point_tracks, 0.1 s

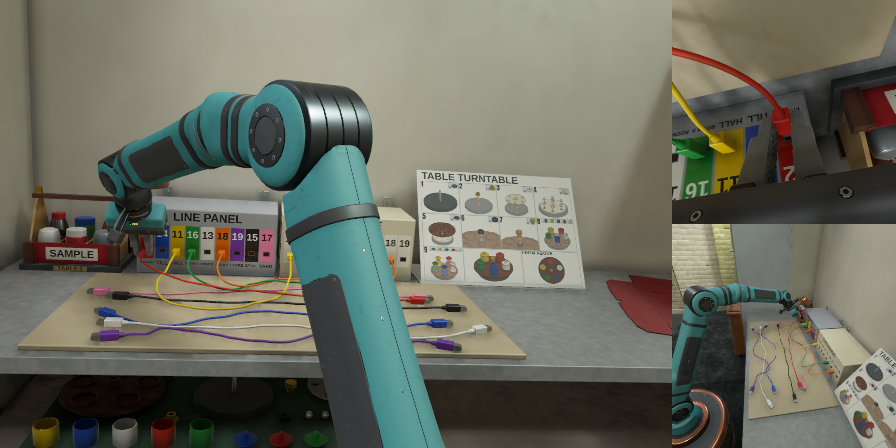R -415 54 1231, -11 68 72, -99 -4 -11, 14. Camera 381, 6 -98 -19
0: (134.4, 209.4, 1.144)
1: (150.5, 248.5, 1.233)
2: (134.3, 248.0, 1.229)

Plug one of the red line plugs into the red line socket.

0: (134.9, 208.7, 1.151)
1: (147.5, 247.5, 1.239)
2: (138.0, 247.2, 1.236)
